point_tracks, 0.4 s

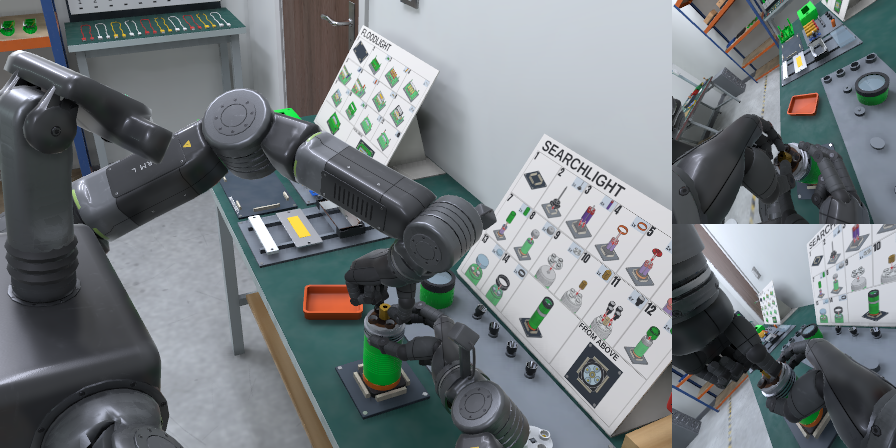R 77 153 927, -80 -7 59, 55 -46 70, 49, tips 18 16 124, 28 79 125, 6 80 125, -10 43 56, -22 42 51. L 69 128 920, 1 85 53, 64 40 -65, 6, tips 17 -31 107, 18 -61 108, 7 -45 63, -10 -43 56, -22 -41 51. Base. Camera 1533, 0 -85 -53
0: (465.1, 343.9, 0.856)
1: (376.0, 343.1, 0.903)
2: (399.8, 315.6, 0.951)
3: (0.018, 0.016, 0.124)
4: (0.028, 0.079, 0.125)
5: (0.006, 0.080, 0.125)
6: (-0.010, 0.043, 0.056)
7: (-0.022, 0.042, 0.051)
10: (385.9, 243.1, 0.856)
11: (389.5, 317.3, 0.912)
12: (376.7, 308.2, 0.929)
13: (0.017, -0.031, 0.107)
14: (0.018, -0.061, 0.108)
15: (0.007, -0.045, 0.063)
16: (-0.010, -0.043, 0.056)
17: (-0.022, -0.041, 0.051)
base: (0.000, 0.000, 0.000)

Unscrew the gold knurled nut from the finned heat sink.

0: (465.0, 347.3, 0.860)
1: (379.0, 344.0, 0.912)
2: (397.5, 322.8, 0.950)
3: (0.019, 0.064, 0.105)
4: (0.020, 0.049, 0.117)
5: (0.007, 0.055, 0.116)
6: (-0.011, 0.043, 0.056)
10: (386.3, 241.5, 0.859)
11: (383.1, 319.0, 0.908)
12: (383.9, 304.6, 0.936)
13: (0.017, -0.028, 0.107)
14: (0.018, -0.064, 0.108)
15: (0.007, -0.045, 0.064)
16: (-0.011, -0.042, 0.056)
17: (-0.021, -0.041, 0.052)
